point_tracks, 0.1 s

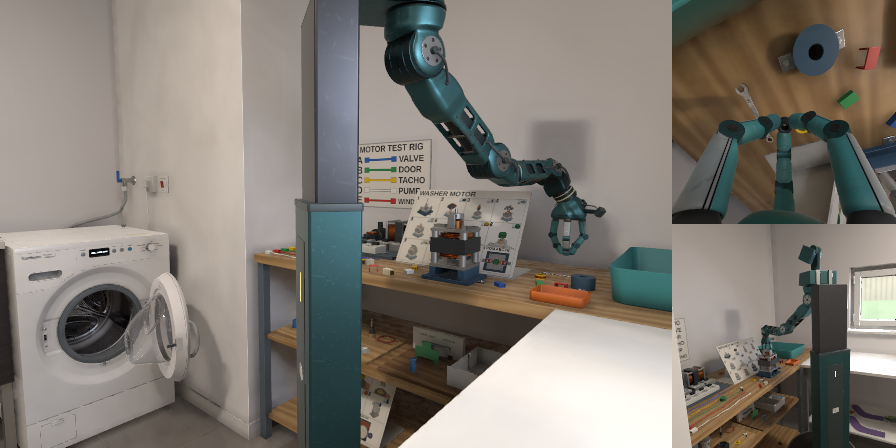R 688 78 1249, 0 99 10, -100 0 4, 12, tips 0 -13 152, 13 8 152, -12 7 152. Base. Camera 296, 0 -99 -10
0: (567.9, 208.9, 1.237)
1: (571.0, 249.1, 1.248)
2: (560.2, 249.1, 1.250)
3: (0.000, -0.013, 0.152)
4: (0.013, 0.008, 0.152)
5: (-0.012, 0.007, 0.152)
base: (0.000, 0.000, 0.000)

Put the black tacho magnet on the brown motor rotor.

0: (568.3, 202.2, 1.235)
1: (569.4, 242.5, 1.247)
2: (562.5, 242.5, 1.247)
3: (0.000, -0.006, 0.149)
4: (0.004, 0.002, 0.147)
5: (-0.004, 0.003, 0.148)
base: (0.000, 0.000, 0.001)
